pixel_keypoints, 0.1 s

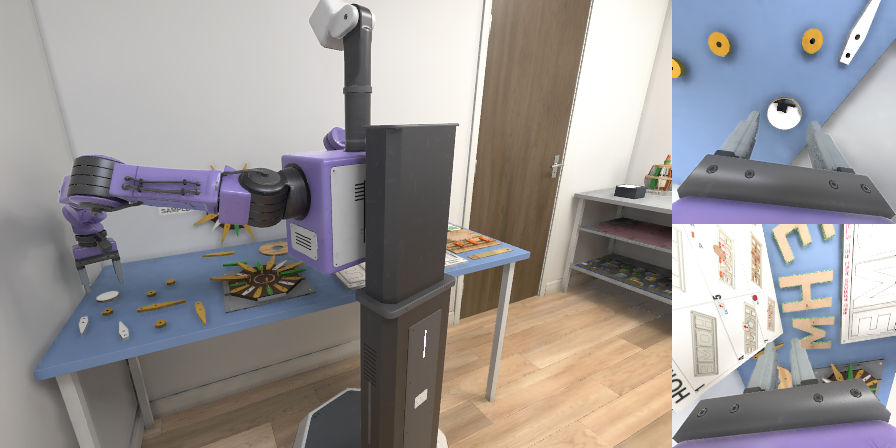R 7 -100 1201, 3 96 29, 39 26 -88, 21. L -657 168 901, 2 95 30, -74 22 -64, 66. Base. Camera 455, -2 -96 -29

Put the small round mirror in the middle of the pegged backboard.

R500412500499458500503461500 L260532501
